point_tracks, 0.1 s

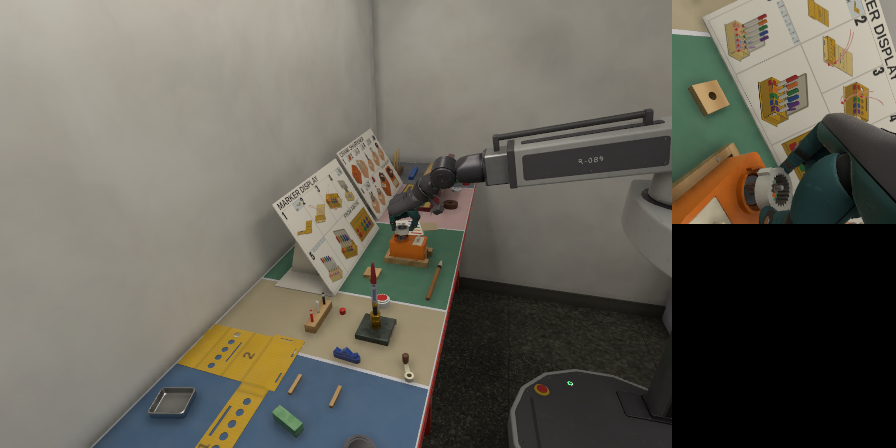R 199 12 1109, 14 68 72, -98 -1 20, 16, tips 14 20 122, 15 69 123, 7 32 70, -8 28 65, -17 31 57. Base. Camera 1413, -9 -90 -43
0: (400.1, 198.2, 1.022)
1: (406.5, 226.9, 1.106)
2: (394.5, 226.7, 1.113)
3: (0.014, 0.020, 0.122)
4: (0.015, 0.069, 0.123)
5: (0.007, 0.032, 0.070)
6: (-0.008, 0.028, 0.065)
7: (-0.017, 0.031, 0.057)
base: (0.000, 0.000, 0.000)

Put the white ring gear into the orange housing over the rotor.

0: (399.8, 198.6, 1.023)
1: (403.9, 227.3, 1.107)
2: (396.8, 227.2, 1.112)
3: (0.016, 0.038, 0.117)
4: (0.017, 0.054, 0.120)
6: (-0.008, 0.028, 0.063)
